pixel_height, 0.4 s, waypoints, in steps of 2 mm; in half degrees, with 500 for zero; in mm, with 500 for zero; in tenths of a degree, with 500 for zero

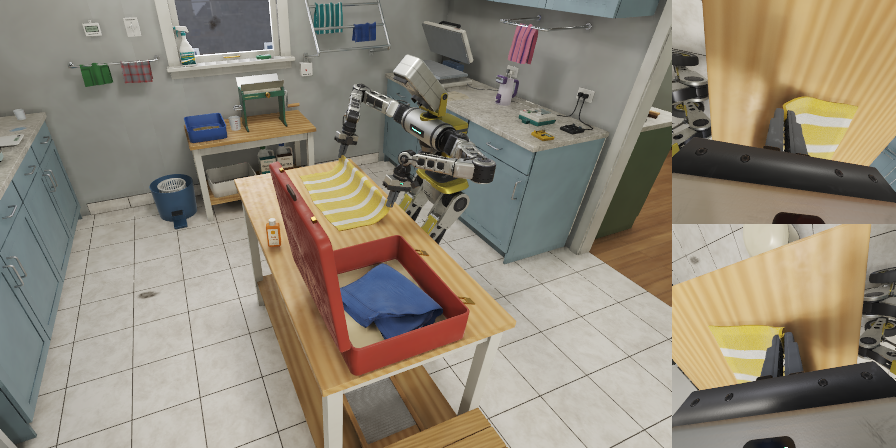R 22 886 1953, -27 95 -12, 88 30 36, 4. L 221 887 1469, -28 95 -11, -88 -30 -36, 4. Base. Camera 1818, 0 56 83, 100 1 0

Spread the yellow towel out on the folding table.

R345160448503500494496 L395209448502500493496 B500500500
